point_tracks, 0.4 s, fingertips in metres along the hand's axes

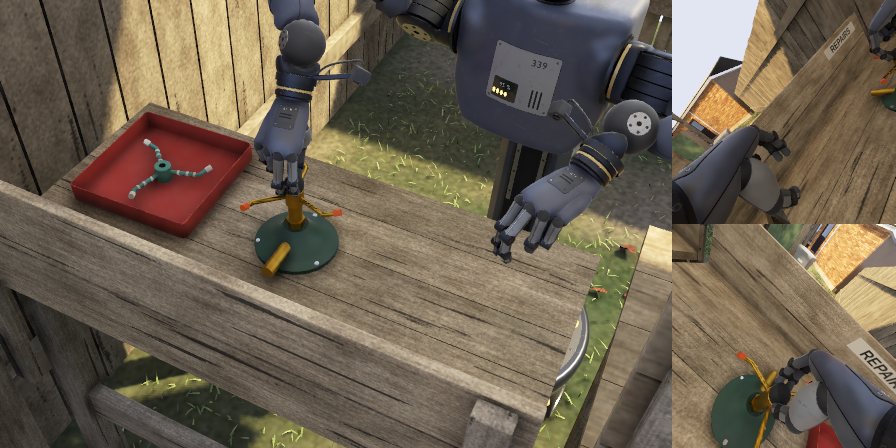R -70 -70 1243, 0 71 71, -30 68 -67, 22, tips 14 28 124, 25 66 125, 5 65 125, -10 43 56, -22 42 51. L 257 33 1066, -27 82 51, 78 -12 61, 44, tips 15 -18 124, 24 -76 125, 6 -76 126, -10 -40 66, -22 -39 60. Camera 980, 1 -70 -71
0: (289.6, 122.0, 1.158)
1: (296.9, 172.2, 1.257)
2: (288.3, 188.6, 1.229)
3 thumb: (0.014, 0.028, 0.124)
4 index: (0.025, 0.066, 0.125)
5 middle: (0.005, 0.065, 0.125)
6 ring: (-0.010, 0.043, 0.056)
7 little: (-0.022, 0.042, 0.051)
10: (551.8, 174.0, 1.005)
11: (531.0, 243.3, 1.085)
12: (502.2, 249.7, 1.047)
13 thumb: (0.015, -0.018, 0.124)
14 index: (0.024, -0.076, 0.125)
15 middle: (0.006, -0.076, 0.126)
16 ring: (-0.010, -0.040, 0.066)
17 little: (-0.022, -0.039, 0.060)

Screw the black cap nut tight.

0: (290.0, 122.5, 1.155)
1: (300.1, 178.3, 1.245)
2: (285.4, 183.6, 1.236)
3 thumb: (0.020, 0.064, 0.108)
4 index: (0.022, 0.048, 0.119)
5 middle: (0.005, 0.047, 0.117)
6 ring: (-0.010, 0.042, 0.056)
7 little: (-0.021, 0.041, 0.051)
10: (552.0, 174.3, 1.005)
11: (531.1, 243.5, 1.085)
12: (502.4, 249.9, 1.047)
15 middle: (0.006, -0.077, 0.126)
17 little: (-0.022, -0.040, 0.059)
